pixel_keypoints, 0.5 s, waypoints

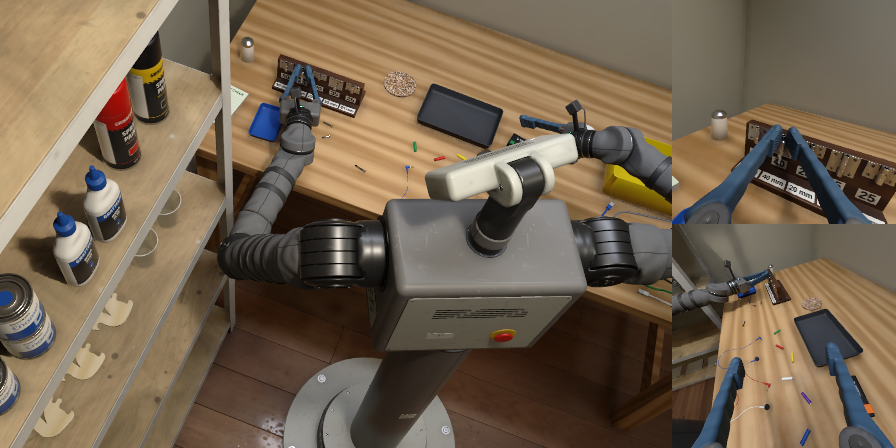R 424 -201 1720, -78 -13 62, 51 -70 50, 124. L -85 -392 1859, 3 -85 53, 99 9 8, 7. Camera 1495, 11 -50 -86

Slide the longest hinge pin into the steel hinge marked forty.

R724377500 L463322487471269488458267488
